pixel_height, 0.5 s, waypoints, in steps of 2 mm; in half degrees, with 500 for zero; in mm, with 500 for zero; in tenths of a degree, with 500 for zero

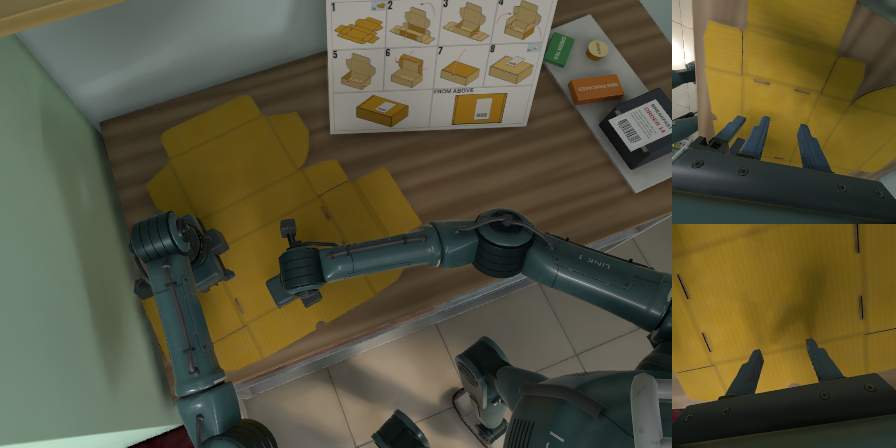R -62 937 208, -7 99 11, 87 1 49, 60. L -195 856 231, 17 98 10, -49 0 87, 40. Base. Camera 1793, 0 94 33, 100 0 0

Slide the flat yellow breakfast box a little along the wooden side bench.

R299288413501501500500 L220262469 B500500500
